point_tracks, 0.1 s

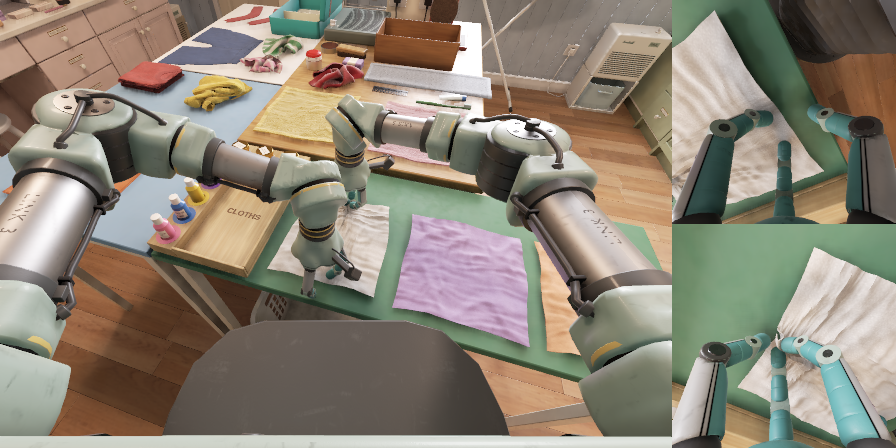R 32 -52 723, 2 56 83, -30 79 -53, 13, tips 0 -26 147, 10 0 145, -5 -5 146. L -36 107 597, -3 66 75, -30 71 -64, 47, tips 0 39 147, 20 -11 147, -28 -15 148. Base. Head 0 52. Camera 553, 0 -62 -79
0: (348.5, 167.5, 0.624)
1: (349.5, 197.2, 0.732)
2: (345.9, 207.1, 0.714)
3: (0.000, -0.026, 0.147)
4: (0.010, 0.000, 0.145)
5: (-0.005, -0.005, 0.146)
10: (316.6, 238.8, 0.506)
11: (312.0, 288.5, 0.575)
12: (322.8, 261.8, 0.618)
13: (0.000, 0.039, 0.147)
14: (0.020, -0.011, 0.147)
15: (-0.028, -0.015, 0.148)
base: (0.000, 0.000, 0.000)
head: (0.000, 0.900)

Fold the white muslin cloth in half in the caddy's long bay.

0: (348.5, 167.4, 0.624)
1: (349.6, 196.8, 0.732)
2: (345.8, 207.5, 0.713)
4: (-0.005, -0.003, 0.138)
5: (0.013, -0.008, 0.136)
10: (316.6, 239.6, 0.507)
11: (311.7, 291.2, 0.572)
12: (323.8, 261.7, 0.620)
14: (0.034, -0.019, 0.147)
15: (-0.034, -0.020, 0.146)
